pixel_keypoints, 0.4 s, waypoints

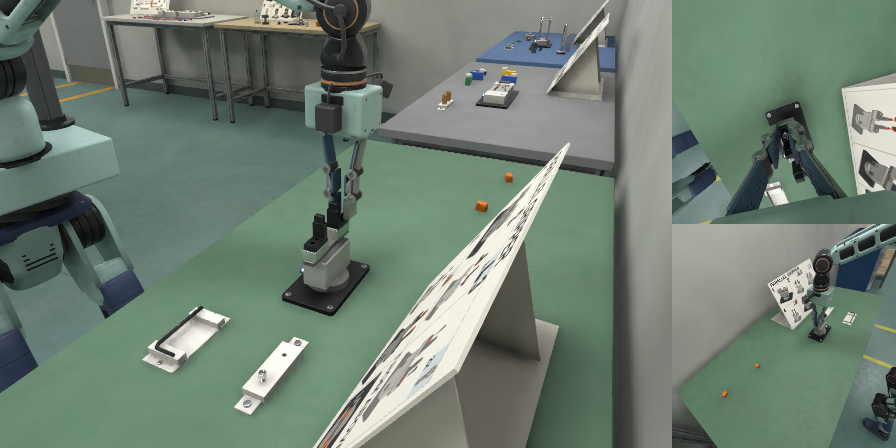R 10 -32 758, 0 88 48, 85 25 -46, 15. Base. Camera 455, 0 -88 -48

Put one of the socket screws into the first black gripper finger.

R502357499494469485510466515
